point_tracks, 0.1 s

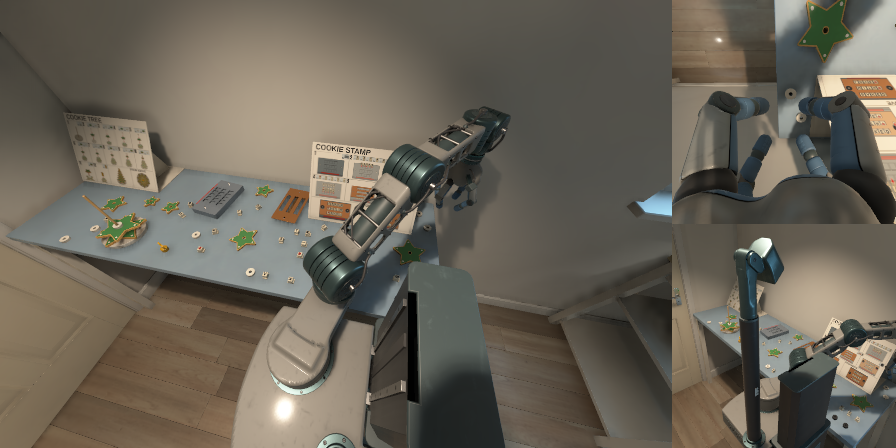R 383 -83 767, -1 65 76, -54 -64 54, 59, tips 0 -39 157, 39 0 157, 0 39 157, -39 0 157. Base. Head -78 50. Camera 703, 0 -64 -77
0: (462.4, 169.6, 0.675)
1: (456.6, 205.6, 0.746)
2: (437.9, 192.1, 0.788)
3: (0.000, -0.039, 0.157)
4: (0.039, 0.000, 0.157)
5: (0.000, 0.039, 0.157)
6: (-0.039, 0.000, 0.157)
base: (0.000, 0.000, 0.000)
head: (-1.360, 0.872)

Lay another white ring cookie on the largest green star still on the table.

0: (456.4, 174.5, 0.721)
1: (451.6, 208.0, 0.791)
2: (434.1, 195.0, 0.834)
3: (0.000, -0.039, 0.158)
6: (-0.040, 0.000, 0.157)
